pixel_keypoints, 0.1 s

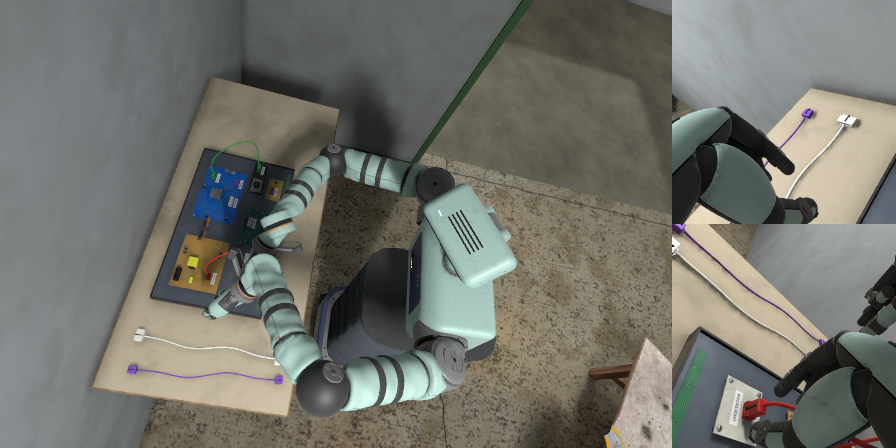R -239 152 1065, -34 43 84, -47 69 -55, 15, tips 13 20 104, 13 59 105, 5 36 62. L -304 198 953, -50 17 85, 53 -71 46, 14, tips 13 -20 104, 13 -58 105, 5 -36 62. Base. Camera 1960, 21 -42 -88

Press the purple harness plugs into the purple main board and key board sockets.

R423535466420552471411570467t500499500i500500500m500500501 L389619501380612499373625502t500500500i500500500m500500500 B500500500
